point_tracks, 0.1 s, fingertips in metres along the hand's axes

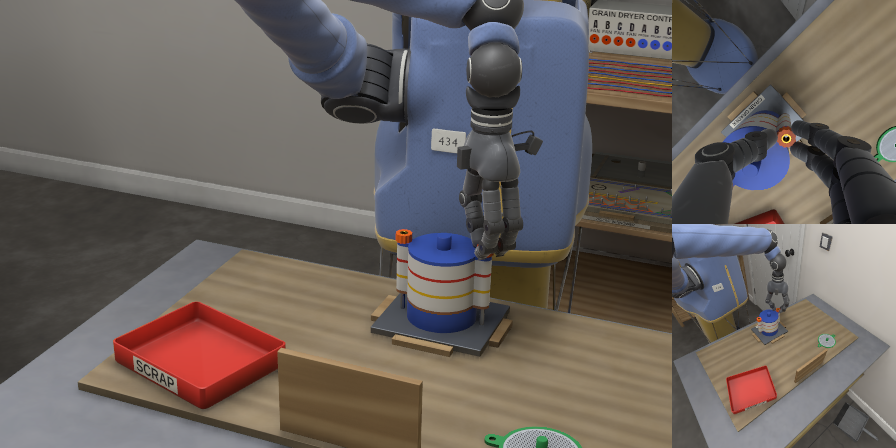R 225 24 1660, 1 91 41, 33 38 -86, 17, tips 0 -20 178, 15 19 178, -15 19 178. Base. Camera 874, -1 -91 -41
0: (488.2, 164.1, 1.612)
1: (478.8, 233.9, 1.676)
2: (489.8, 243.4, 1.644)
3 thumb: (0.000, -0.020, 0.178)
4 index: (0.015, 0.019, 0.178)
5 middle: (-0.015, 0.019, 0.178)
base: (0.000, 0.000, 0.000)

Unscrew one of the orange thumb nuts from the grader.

0: (488.0, 164.5, 1.610)
1: (480.0, 236.4, 1.668)
2: (488.4, 241.6, 1.650)
3 thumb: (0.000, -0.014, 0.175)
4 index: (0.015, 0.015, 0.177)
5 middle: (-0.015, 0.016, 0.177)
